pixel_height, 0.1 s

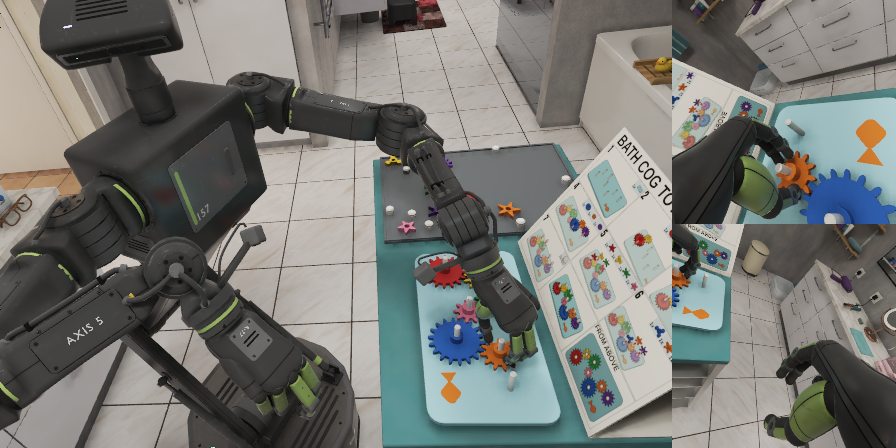R -134 557 334, -1 100 0, 82 1 -58, 45, tips 15 17 124, 24 76 125, 7 77 125, -10 40 66, -22 39 59. L 185 693 473, 0 100 1, -59 0 81, 30, tips 14 -24 124, 24 -69 125, 6 -69 125, -10 -42 57, -22 -41 52. Base. Camera 738, -8 64 76, 99 12 0

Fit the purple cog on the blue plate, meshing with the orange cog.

R286391181500500500501t500499499i500500500m500501500r500500500l500500500 L499329070500498500529t500514500i500486500m500484499r500501504l501502503 B500500500
